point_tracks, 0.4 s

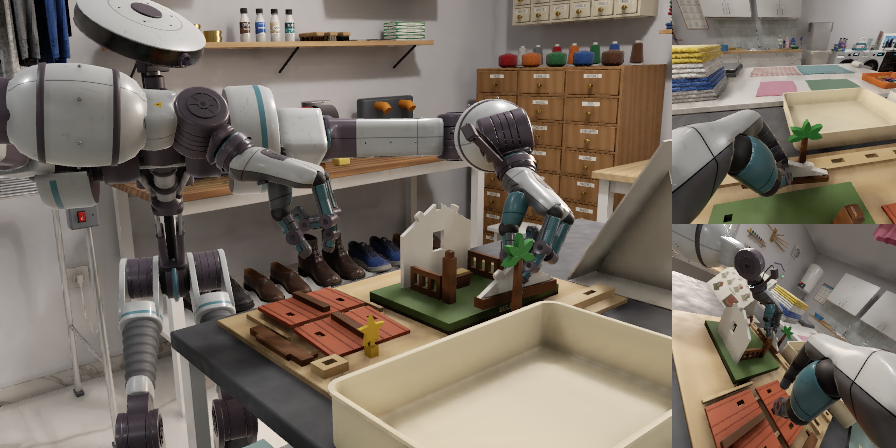R -32 29 985, 28 95 16, 91 -21 -37, 6, tips 21 39 154, 23 77 155, 9 54 93. L 278 69 982, -34 93 -12, -69 -16 71, 0, tips 21 -47 153, 25 -70 155, 9 -54 82. Camera 396, -3 -97 -24
0: (290.9, 166.2, 0.966)
1: (306.2, 243.6, 0.990)
2: (321.7, 240.2, 0.980)
3: (0.021, 0.039, 0.154)
4: (0.023, 0.077, 0.155)
5: (0.009, 0.054, 0.093)
10: (542.3, 194.9, 0.996)
11: (512.5, 266.9, 0.989)
12: (524.2, 269.7, 0.975)
13: (0.021, -0.047, 0.153)
14: (0.025, -0.070, 0.155)
15: (0.009, -0.054, 0.082)

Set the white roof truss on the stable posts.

0: (290.7, 166.0, 0.966)
1: (305.9, 243.5, 0.990)
2: (321.7, 240.0, 0.980)
3: (0.022, 0.039, 0.154)
5: (0.009, 0.054, 0.092)
10: (525.8, 144.4, 1.020)
11: (496.5, 214.4, 1.013)
12: (507.7, 216.4, 0.999)
13: (0.024, -0.064, 0.147)
14: (0.028, -0.052, 0.149)
15: (0.009, -0.056, 0.078)
